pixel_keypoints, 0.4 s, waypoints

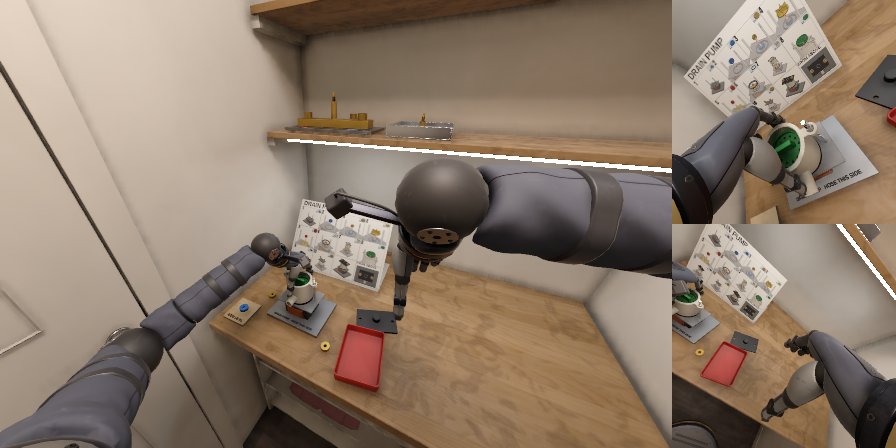R 114 103 377, 0 88 48, 38 -44 81, 96, tips 15 -12 123, 21 106 124, 4 106 125, -13 107 122, -28 104 102. L -117 188 733, 0 88 47, -44 43 -79, 96, tips 15 11 124, 23 -103 125, 6 -104 125, -10 -40 66, -22 -39 60. Base. Camera 652, 0 -88 -48

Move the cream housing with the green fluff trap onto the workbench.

R578495500t500500500 L461539499455598514471572487t500485501i500513501m500514500r500500500l500500500 B500500500
